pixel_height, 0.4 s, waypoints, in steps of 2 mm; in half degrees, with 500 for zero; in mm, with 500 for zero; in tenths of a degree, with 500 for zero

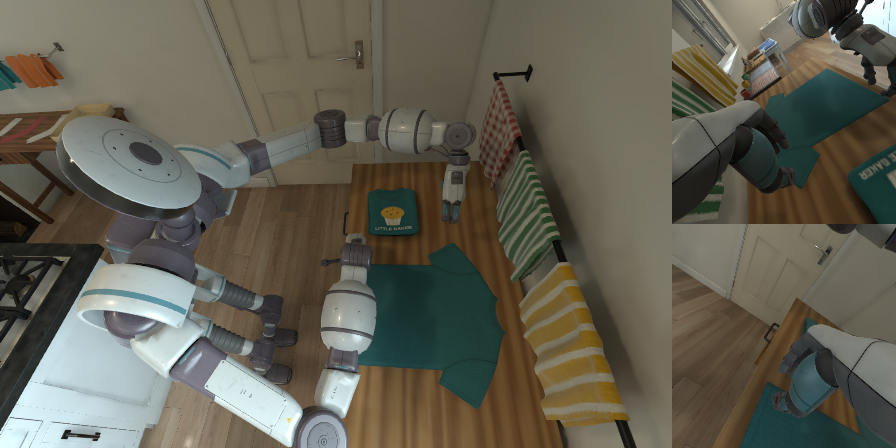R -50 1032 583, 0 100 1, 8 -1 100, 36, tips 21 30 153, 30 86 155, 6 86 154. L 270 904 679, 0 100 -1, 9 1 100, 36, tips 21 -30 153, 30 -86 154, 6 -87 154. Base. Camera 1886, -10 81 58, 99 12 0

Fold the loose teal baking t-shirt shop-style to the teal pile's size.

R355261418t501500499i500500500m500500500 L454232442500500500501t500500500i500499500 B500500500
